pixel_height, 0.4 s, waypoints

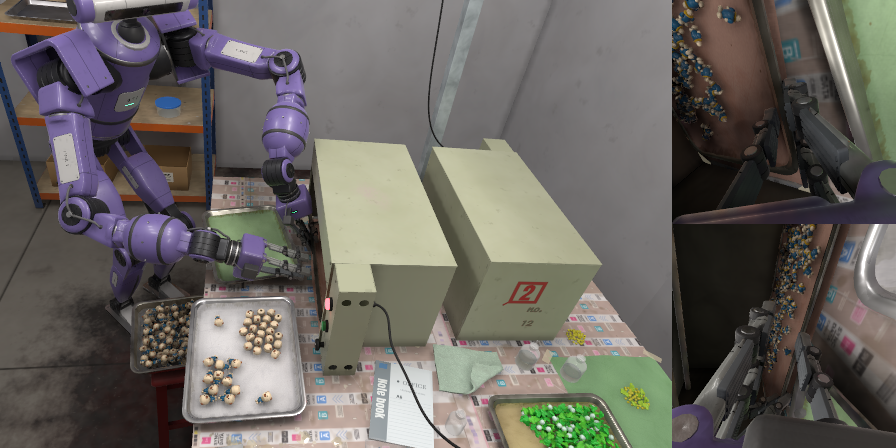R 20 883 925, 96 28 9, -28 96 -3, 30. L 48 916 1101, 44 89 4, -89 45 -10, 12. Camera 941, 8 61 79, 99 -13 0

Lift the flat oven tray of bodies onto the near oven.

R299268061500500500500 L310226064501500492488
